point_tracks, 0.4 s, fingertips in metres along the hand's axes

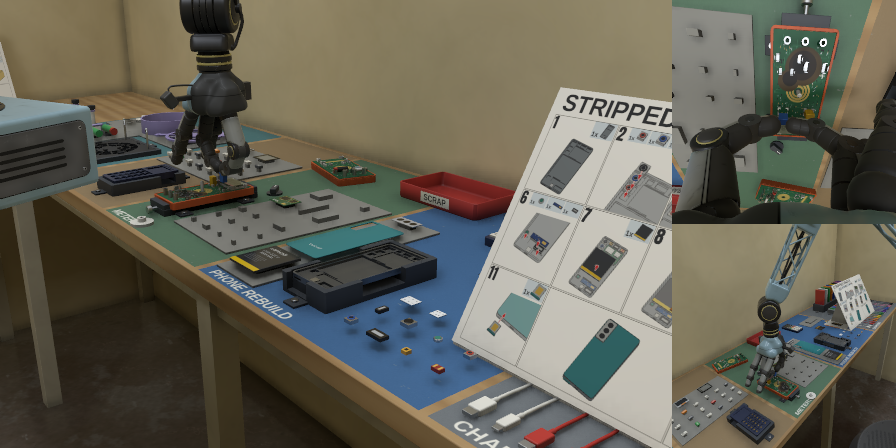R -201 -93 1338, 2 95 31, -60 -24 77, 5, tips 0 -16 158, 30 119 161, 0 12 160, -30 118 162. Camera 390, -2 -95 -32
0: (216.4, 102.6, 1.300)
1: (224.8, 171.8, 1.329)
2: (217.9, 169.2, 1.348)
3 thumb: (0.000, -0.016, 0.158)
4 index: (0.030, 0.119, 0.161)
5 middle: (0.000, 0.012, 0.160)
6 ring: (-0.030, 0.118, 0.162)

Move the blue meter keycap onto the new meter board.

0: (250.3, 83.7, 1.342)
1: (258.3, 150.8, 1.373)
2: (250.2, 149.5, 1.386)
3 thumb: (0.000, -0.008, 0.154)
4 index: (0.030, 0.120, 0.161)
5 middle: (0.000, 0.001, 0.154)
6 ring: (-0.030, 0.119, 0.162)
